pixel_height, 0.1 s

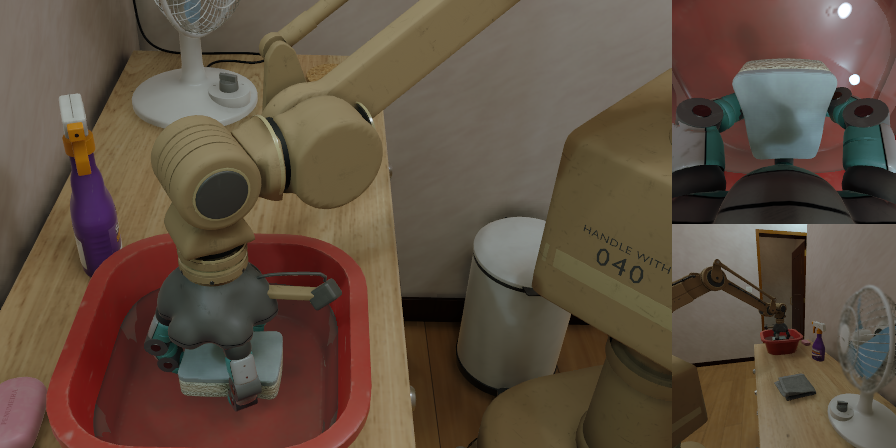R -95 553 511, 0 100 0, -53 0 -85, 62, tips 0 -41 120, 36 21 120, -36 21 120. Camera 624, 2 60 80, 100 -3 0

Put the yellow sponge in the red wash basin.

R222359071500500500523t500487500i510506499m489506500
